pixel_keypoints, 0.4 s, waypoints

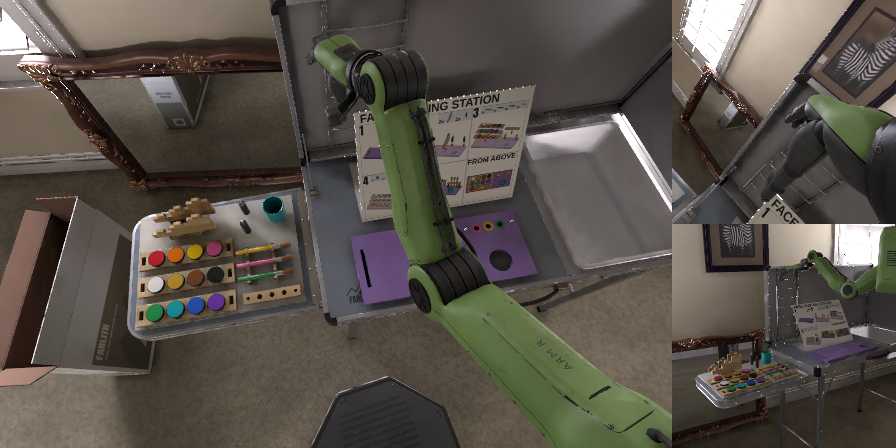R -15 -247 657, -13 10 99, -46 -89 3, 96, tips 15 -12 123, 21 106 124, 4 106 125, -13 107 122. Base. Camera 1691, -2 -41 -91

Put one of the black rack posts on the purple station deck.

R496234493502334495472249493t500500500r500500500
